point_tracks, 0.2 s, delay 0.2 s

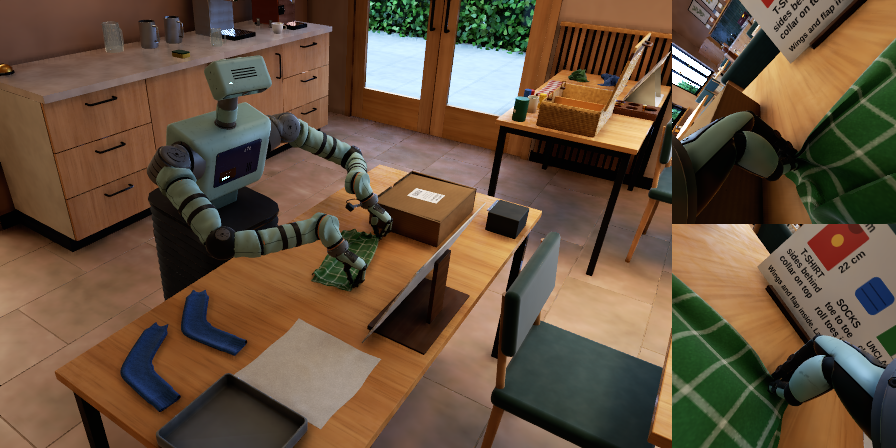R 58 175 1606, -1 87 50, 93 20 -32, 0, tips 13 28 104, 18 39 104, 3 38 105. L 154 41 1841, -2 87 50, -94 -19 28, 0, tips 11 -28 104, 18 -38 104, 4 -38 105. Base. Camera 968, 2 -87 -50
0: (355.7, 247.9, 1.546)
1: (351.2, 281.1, 1.610)
2: (357.5, 282.6, 1.603)
3: (0.013, 0.028, 0.104)
4: (0.018, 0.039, 0.104)
5: (0.003, 0.038, 0.105)
10: (382.4, 203.9, 1.781)
11: (377.2, 234.4, 1.844)
12: (382.8, 235.5, 1.838)
13: (0.011, -0.028, 0.104)
14: (0.018, -0.038, 0.104)
15: (0.004, -0.038, 0.105)
base: (0.000, 0.000, 0.000)

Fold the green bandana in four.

0: (355.1, 249.2, 1.549)
1: (350.4, 282.3, 1.612)
2: (356.7, 283.9, 1.606)
3: (0.017, 0.062, 0.087)
4: (0.015, 0.017, 0.090)
5: (0.005, 0.026, 0.097)
10: (381.8, 204.8, 1.784)
11: (376.5, 235.2, 1.847)
12: (382.2, 236.3, 1.841)
13: (0.017, -0.064, 0.086)
14: (0.014, -0.016, 0.090)
15: (0.005, -0.027, 0.097)
